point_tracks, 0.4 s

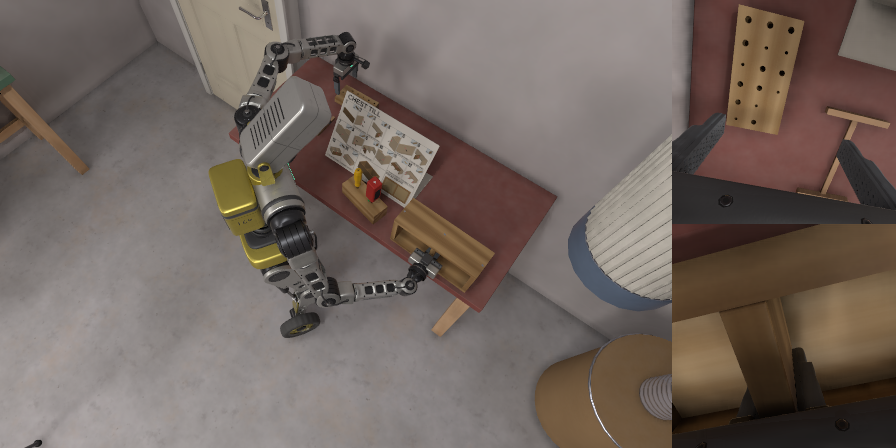R 380 73 1617, 63 -70 32, -77 -57 29, 18. L 43 -594 1864, 2 43 90, -61 72 -33, 110. Base. Camera 1580, -2 -43 -90
0: (420.3, 267.2, 1.578)
1: (443.4, 246.1, 1.612)
2: (434.7, 240.1, 1.622)
10: (345.3, 59.9, 1.756)
11: (335.8, 91.3, 1.842)
12: (354.5, 72.4, 1.885)
base: (0.000, 0.000, 0.000)

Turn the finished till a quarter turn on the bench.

0: (422.1, 264.3, 1.549)
1: (443.9, 241.6, 1.584)
2: (439.1, 238.3, 1.590)
10: (345.2, 59.8, 1.755)
11: (335.8, 91.3, 1.842)
12: (354.4, 72.3, 1.885)
